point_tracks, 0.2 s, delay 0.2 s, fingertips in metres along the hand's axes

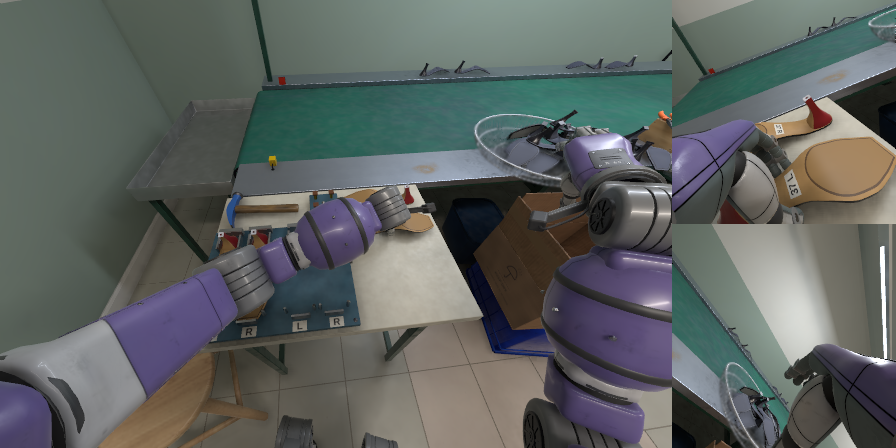R 418 -88 408, 53 10 84, 7 -99 7, 96, tips 15 -12 123, 21 106 124, 4 106 125, -13 107 122. L 147 -2 638, 25 57 78, 14 77 -62, 43, tips 15 -18 124, 24 -76 125, 6 -75 125, -10 -40 61. Base. Head 10 50. Camera 509, 0 -64 -77
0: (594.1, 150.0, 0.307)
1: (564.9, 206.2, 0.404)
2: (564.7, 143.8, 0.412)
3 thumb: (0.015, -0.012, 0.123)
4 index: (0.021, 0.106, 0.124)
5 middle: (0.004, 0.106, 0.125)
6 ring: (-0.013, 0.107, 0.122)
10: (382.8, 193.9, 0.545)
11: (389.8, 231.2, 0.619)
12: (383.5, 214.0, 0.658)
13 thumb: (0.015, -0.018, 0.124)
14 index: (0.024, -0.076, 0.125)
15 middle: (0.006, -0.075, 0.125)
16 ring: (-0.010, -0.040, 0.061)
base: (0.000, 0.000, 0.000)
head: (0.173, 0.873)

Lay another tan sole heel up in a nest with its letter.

0: (594.1, 150.0, 0.307)
1: (564.9, 206.2, 0.404)
2: (564.8, 143.8, 0.412)
10: (381.9, 177.6, 0.503)
11: (388.4, 218.1, 0.580)
12: (384.5, 204.4, 0.610)
13 thumb: (0.015, -0.029, 0.122)
14 index: (0.024, -0.069, 0.124)
15 middle: (0.006, -0.071, 0.124)
16 ring: (-0.010, -0.041, 0.058)
head: (0.172, 0.873)
